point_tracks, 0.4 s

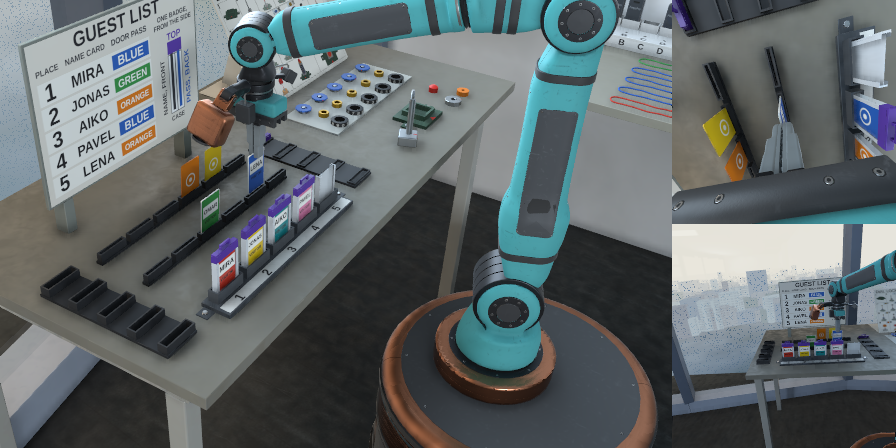R -155 -143 1551, -5 82 57, 87 32 -38, 1. Camera 1666, 6 -82 -57
0: (255.0, 92.5, 1.483)
1: (250.8, 147.6, 1.555)
2: (259.6, 150.7, 1.547)

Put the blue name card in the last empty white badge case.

0: (295.2, 68.1, 1.443)
1: (289.0, 125.9, 1.515)
2: (298.1, 128.8, 1.508)
